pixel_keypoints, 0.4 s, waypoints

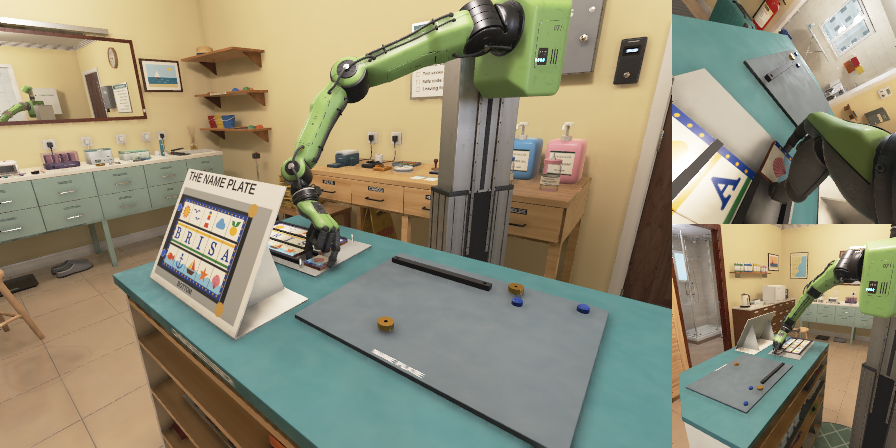R -40 83 850, -16 98 9, 76 18 -62, 33, tips 15 15 124, 15 81 126, 6 45 62, -10 43 56. Base. Camera 367, -3 -95 -32

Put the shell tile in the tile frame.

R490477500474545504493555496t501491500i500506500m500499505r500498504 B500500500
